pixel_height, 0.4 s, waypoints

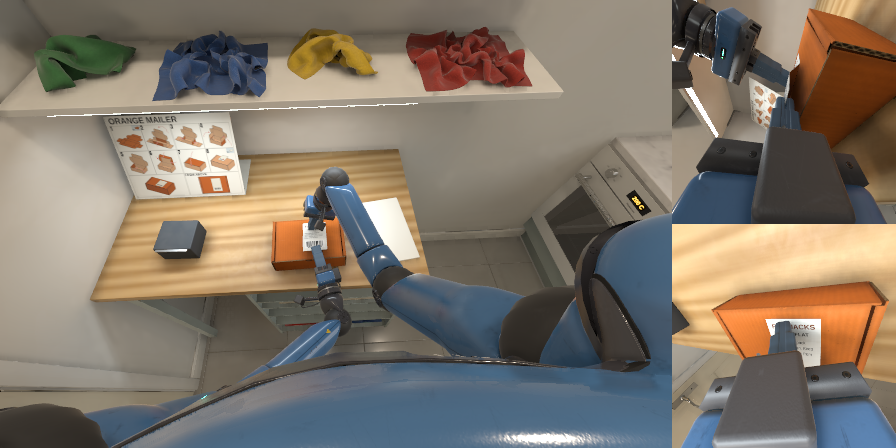R -80 766 470, -34 94 -3, 94 34 7, 0. L -61 765 375, -29 0 96, 0 100 0, 1. Base. Camera 854, 0 85 53, 100 0 0

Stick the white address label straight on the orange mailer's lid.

R311224086500500500500 L316252091499501500508 B500500500
